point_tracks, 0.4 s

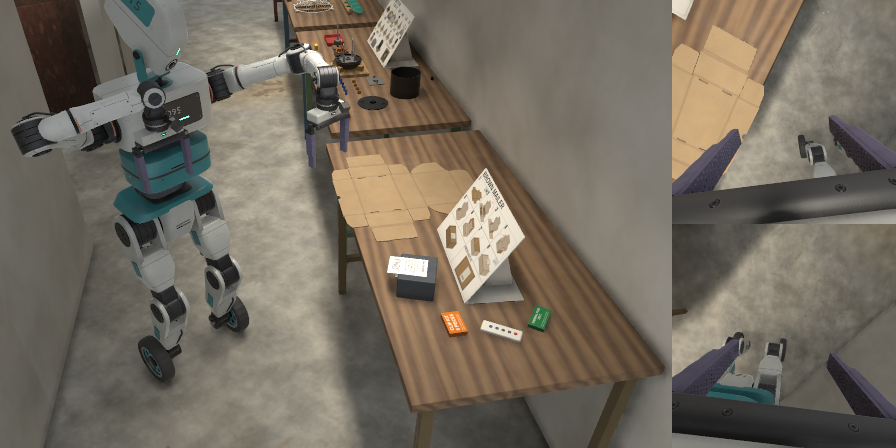R -479 -129 1699, 1 80 59, -70 43 -57, 128. L -24 -214 1854, 1 81 59, -70 43 -57, 128. Base. Camera 2039, -1 -80 -60
0: (160.0, 140.8, 1.628)
1: (189.4, 168.2, 1.741)
2: (144.9, 188.2, 1.656)
10: (326.7, 119.6, 1.783)
11: (310.3, 163.4, 1.811)
12: (343.7, 146.2, 1.896)
base: (0.000, 0.000, 0.000)

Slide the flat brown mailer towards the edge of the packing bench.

0: (159.9, 141.1, 1.626)
1: (189.3, 168.5, 1.740)
2: (144.8, 188.6, 1.655)
10: (326.8, 120.3, 1.781)
11: (310.4, 164.0, 1.810)
12: (343.8, 146.7, 1.895)
base: (-0.017, 0.000, 0.024)
